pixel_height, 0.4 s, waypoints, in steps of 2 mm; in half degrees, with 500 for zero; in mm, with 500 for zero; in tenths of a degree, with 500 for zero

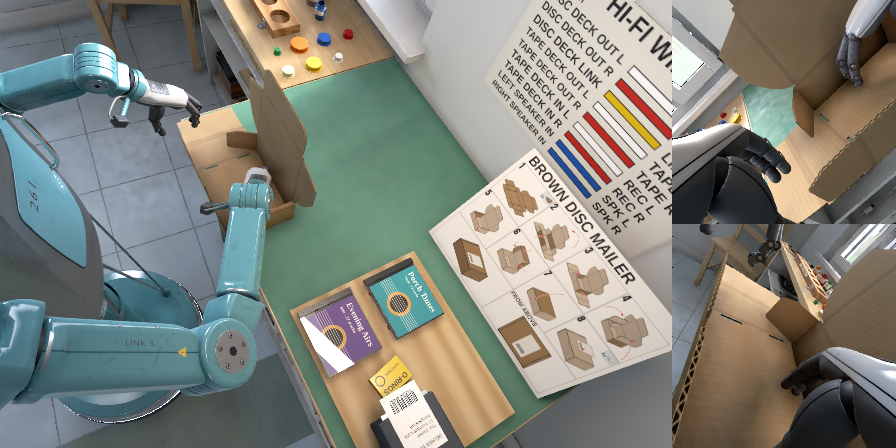R -58 864 471, 1 100 2, 10 -2 100, 89, tips 15 -5 125, 21 97 125, 4 101 125. L -248 812 624, 1 100 1, -87 1 -49, 57, tips 15 -11 125, 21 -83 126, 4 -83 125. Base. Camera 1660, 13 89 44, 99 -14 0

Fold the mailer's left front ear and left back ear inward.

R255204391498500501482t501509502i500493502m500494501 L177125423499499501503t500501500i500498500m500498500 B500500500
